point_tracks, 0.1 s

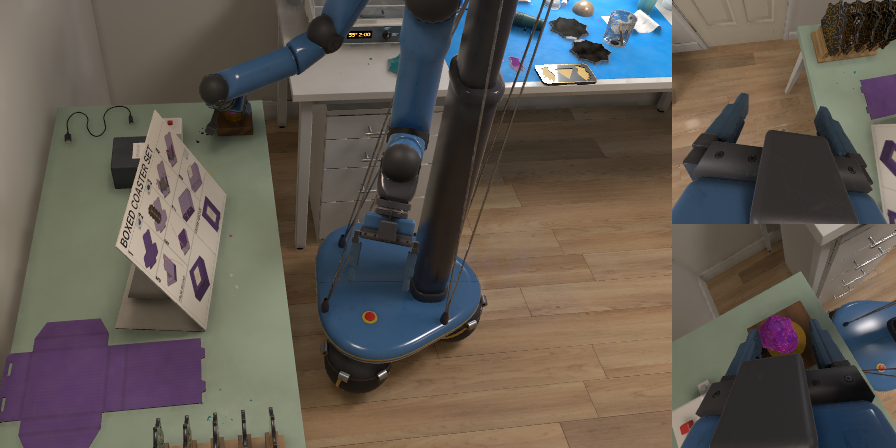R -282 -324 1998, 8 3 100, 98 18 -9, 68. L 82 105 1364, -18 98 7, -98 -19 10, 94. Base. Camera 1288, 6 -69 -72
0: (223.2, 97.6, 1.879)
1: (218.2, 104.0, 2.002)
2: (248.7, 109.1, 1.995)
10: (389.8, 216.3, 1.356)
11: (348.6, 272.5, 1.370)
12: (407.6, 284.3, 1.359)
base: (0.000, 0.000, 0.000)

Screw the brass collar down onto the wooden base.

0: (223.3, 97.8, 1.879)
1: (218.0, 104.2, 2.002)
2: (248.6, 109.2, 1.995)
10: (389.6, 216.5, 1.356)
11: (348.3, 272.7, 1.370)
12: (407.4, 284.5, 1.359)
